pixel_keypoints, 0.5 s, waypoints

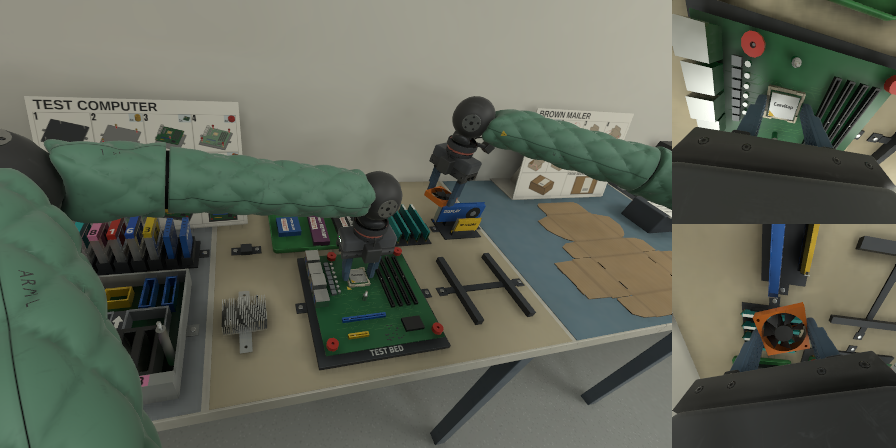R 276 -78 855, -14 76 63, 56 59 -59, 59. L 49 108 723, -13 77 63, 96 -7 27, 48. Base. Camera 1380, 14 -76 -64

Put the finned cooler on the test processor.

R621393500594444497614466503 L514489413530553431480561414 B500500500
